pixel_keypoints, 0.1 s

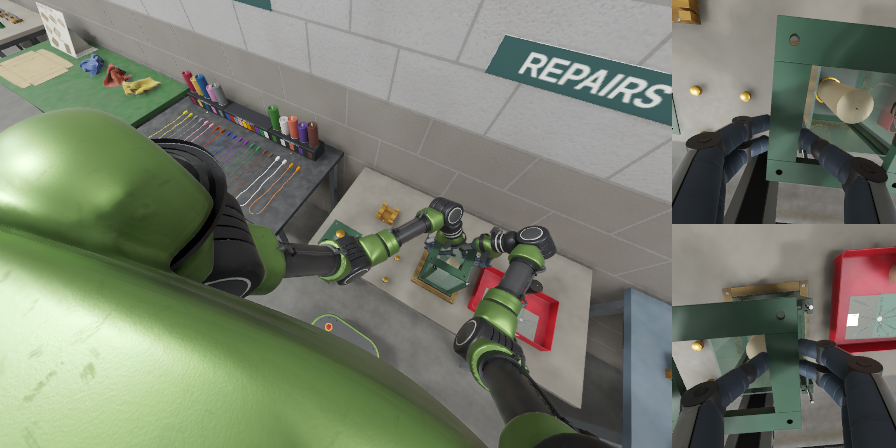R 507 131 844, 2 49 87, 85 45 -28, 22, tips 0 -20 144, 12 19 146, -12 19 146. L 384 100 861, -3 46 89, 84 49 -23, 22, tips 0 20 144, 12 -19 146, -12 -19 145. Base. Camera 1018, 0 -48 -88

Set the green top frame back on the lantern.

R652532499630549497637554502t500536479i500471487m500470486 L613519501602540503595535499t500463479i500530486m500529486 B500500500
